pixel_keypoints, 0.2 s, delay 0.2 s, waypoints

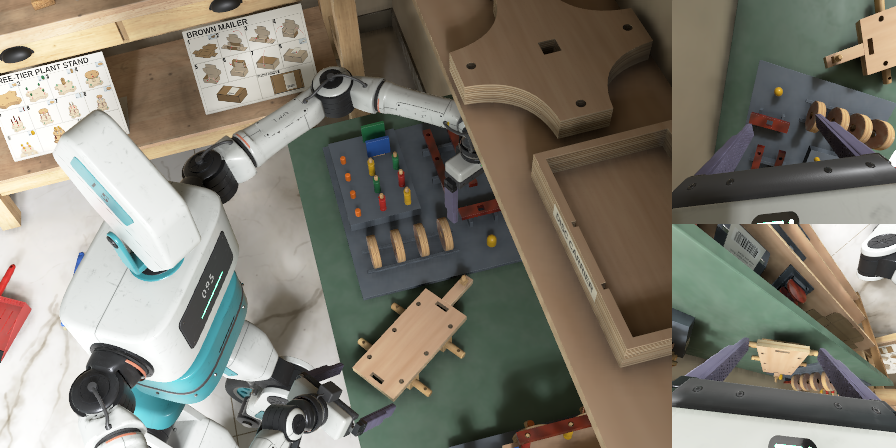R 53 332 1637, 56 -6 83, -73 -50 46, 128. L 303 -51 1793, 12 57 81, -79 55 -27, 116. Base. Camera 1587, -12 -57 -81

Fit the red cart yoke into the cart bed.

R492766500553778500499713500 L640407507614480510665438504 B500500500
